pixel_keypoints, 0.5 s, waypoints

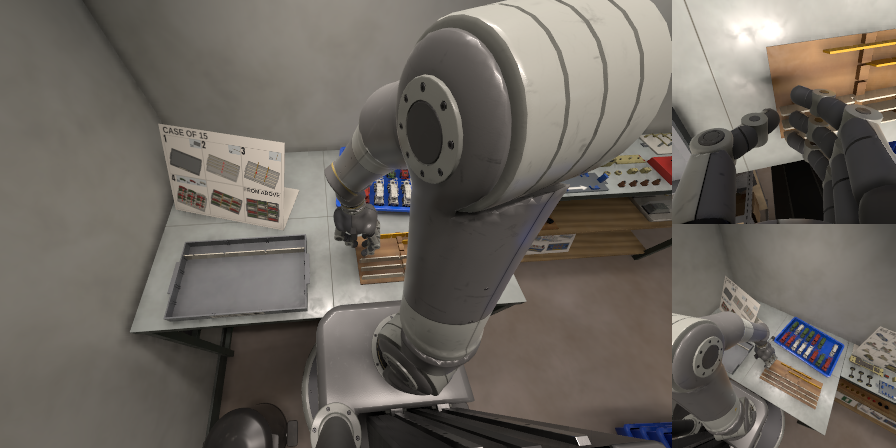R 70 55 763, 16 56 81, 98 -2 -18, 10, tips 0 -17 176, 30 16 178, 0 16 178, -30 15 178. Base. Head -5 57. Camera 770, 0 -54 -84

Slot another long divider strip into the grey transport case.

R550487509544522509555532489t500500501i500500500m500500500r500500500 B500500500
